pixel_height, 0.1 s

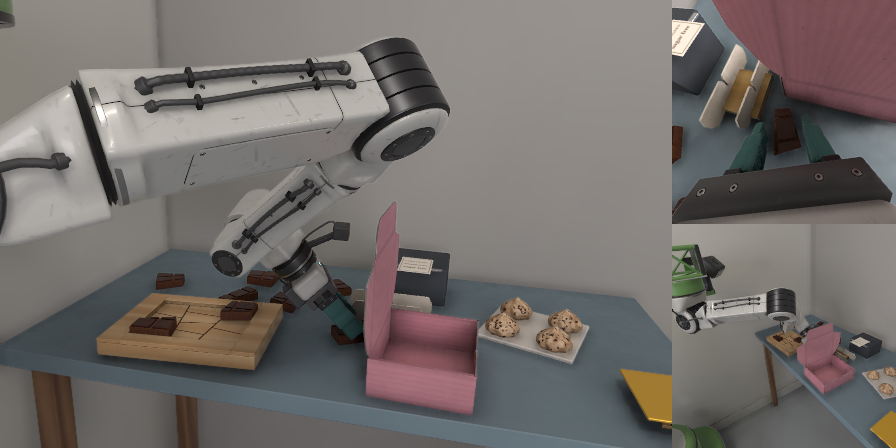R 34 369 782, 65 75 12, 18 0 -98, 49. Camera 402, 1 26 97, 100 -3 0

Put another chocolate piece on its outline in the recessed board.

R350322029500500500500
